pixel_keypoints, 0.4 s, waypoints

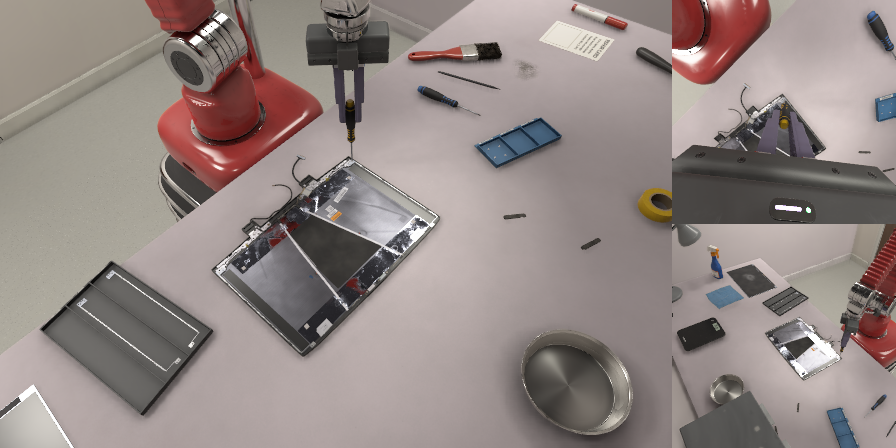R 26 -203 858, 5 61 79, 100 -2 -6, 17. Camera 720, -6 -58 -82

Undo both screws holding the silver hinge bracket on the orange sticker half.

R508251502507342496519331510
